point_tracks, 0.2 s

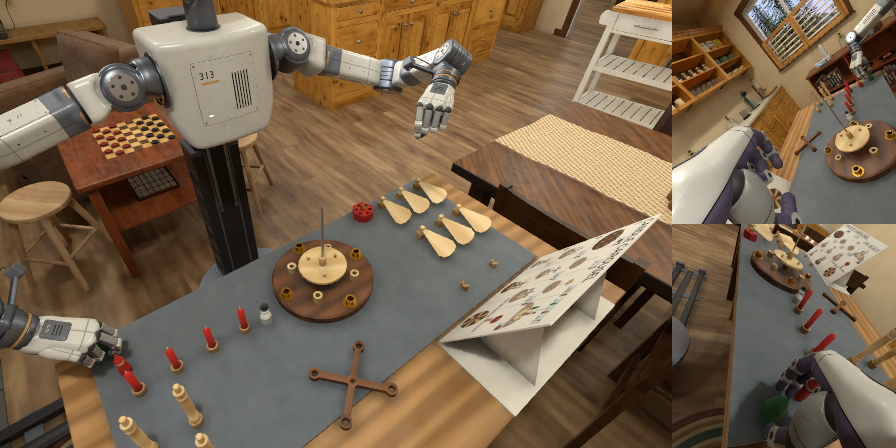R -476 249 750, -3 63 77, 99 -8 11, 38, tips 15 20 125, 24 73 125, 6 73 125, -10 40 66, -21 39 59. L 198 -200 896, -18 92 34, 37 -26 89, 18, tips 17 -24 107, 17 -70 108, 7 -44 74, -10 -40 66, -21 -39 59. Base. Camera 746, 2 -74 -68
0: (65.4, 321.5, 0.658)
1: (81.5, 349.1, 0.747)
2: (112.1, 345.7, 0.754)
3: (0.015, 0.020, 0.125)
4: (0.024, 0.073, 0.125)
5: (0.006, 0.073, 0.125)
6: (-0.010, 0.040, 0.066)
7: (-0.021, 0.039, 0.059)
10: (431.5, 86.6, 0.855)
11: (419.2, 138.7, 0.913)
12: (416.6, 139.7, 0.879)
13: (0.017, -0.024, 0.107)
14: (0.017, -0.070, 0.108)
15: (0.007, -0.044, 0.074)
16: (-0.010, -0.040, 0.066)
17: (-0.021, -0.039, 0.059)
base: (0.000, 0.000, 0.000)

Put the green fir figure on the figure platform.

0: (68.1, 324.1, 0.663)
1: (83.6, 351.3, 0.753)
2: (114.0, 347.9, 0.759)
3: (0.015, 0.021, 0.125)
4: (0.024, 0.074, 0.126)
7: (-0.022, 0.038, 0.060)
10: (431.6, 86.7, 0.855)
11: (419.3, 138.7, 0.913)
12: (416.6, 139.7, 0.879)
14: (0.016, -0.070, 0.107)
15: (0.007, -0.044, 0.073)
